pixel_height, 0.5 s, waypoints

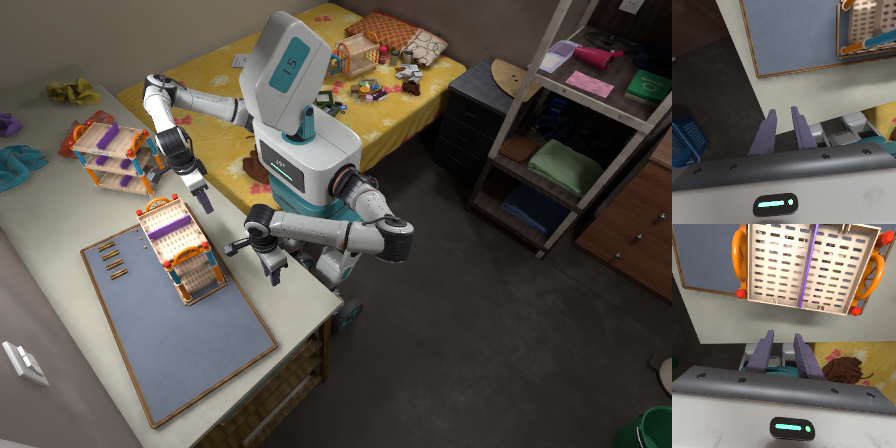R -370 913 753, 7 100 5, -59 1 81, 37. L -150 956 531, 0 100 0, -59 0 81, 27. Base. Camera 1218, 2 80 60, 100 -3 0

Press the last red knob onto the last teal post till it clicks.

R211181275501500500500 L271276262500500500500 B501500500
